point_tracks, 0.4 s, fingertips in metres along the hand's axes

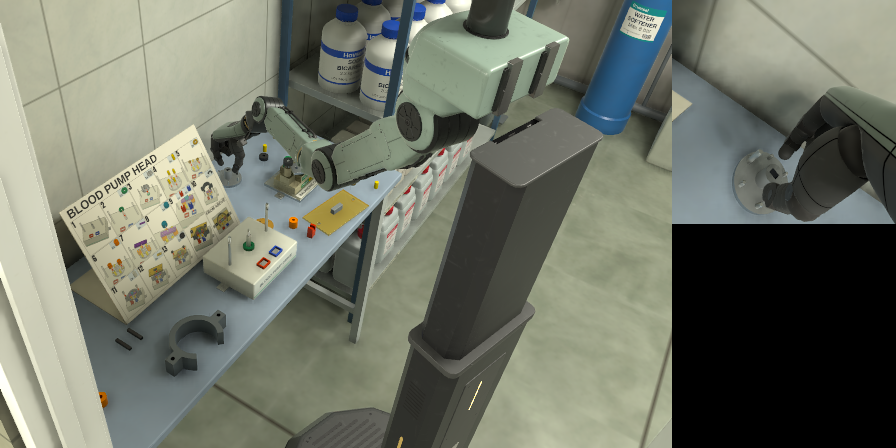R -315 -175 1912, -10 73 68, -84 -43 33, 19, tips 20 29 148, 20 82 150, 8 52 90, -13 49 80. Base. Camera 1257, 10 -73 -68
0: (226.5, 129.2, 1.831)
1: (232.2, 165.7, 1.906)
2: (221.8, 160.5, 1.919)
3 thumb: (0.020, 0.029, 0.148)
4 index: (0.020, 0.082, 0.150)
5 middle: (0.008, 0.052, 0.090)
6 ring: (-0.013, 0.049, 0.080)
base: (0.000, 0.000, 0.000)

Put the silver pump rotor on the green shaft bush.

0: (226.6, 134.2, 1.843)
1: (232.3, 170.3, 1.917)
2: (221.9, 165.1, 1.930)
5 middle: (0.008, 0.053, 0.089)
